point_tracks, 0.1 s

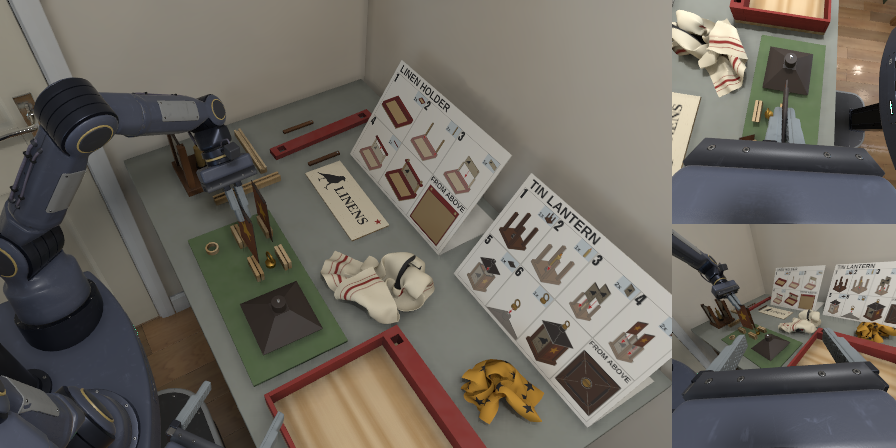R -141 269 793, 36 -58 73, 93 31 -20, 110. L -199 -21 1158, 31 91 29, -85 40 -35, 6. Base. Camera 1860, 0 -65 -76
0: (194.7, 481.6, 0.706)
1: (200.6, 388.8, 0.806)
2: (279.3, 422.7, 0.780)
10: (221.6, 160.9, 1.123)
11: (236.7, 215.8, 1.153)
12: (247.6, 211.1, 1.162)
base: (0.000, 0.000, 0.000)

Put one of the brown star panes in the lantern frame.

0: (194.7, 481.4, 0.706)
1: (200.7, 388.7, 0.807)
2: (279.4, 422.5, 0.780)
10: (207.2, 139.2, 1.120)
11: (228.5, 192.8, 1.153)
12: (236.4, 188.6, 1.161)
